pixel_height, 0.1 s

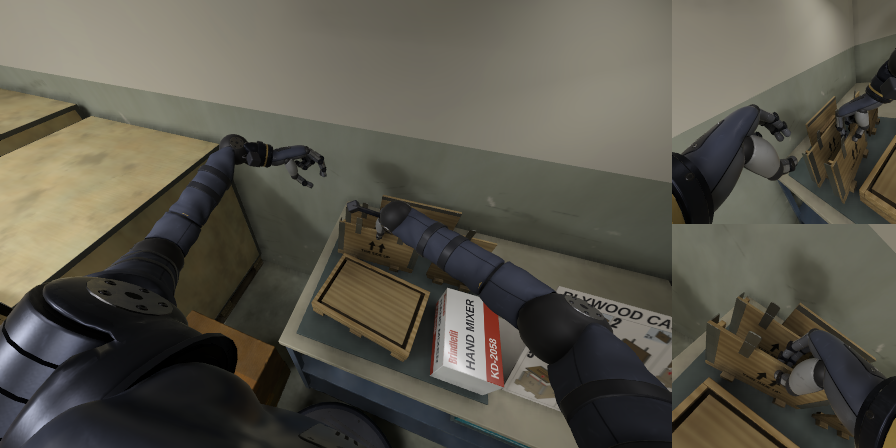R 133 588 483, -10 99 3, 32 0 95, 2, tips 16 40 123, 23 57 125, 6 57 124, -10 42 56, -22 41 51. L -58 448 577, 57 82 -9, -72 44 -53, 32, tips 15 -23 124, 23 -70 125, 7 -70 125, -10 -41 66, -21 -39 60. Base. Camera 734, 0 75 67, 100 0 0

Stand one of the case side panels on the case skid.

R380229173500500500498t501509497i499495498m500497499r500500500l501500500 L315177287505507508500t501500500i500500500m500500500r500500500l499500500 B500500500
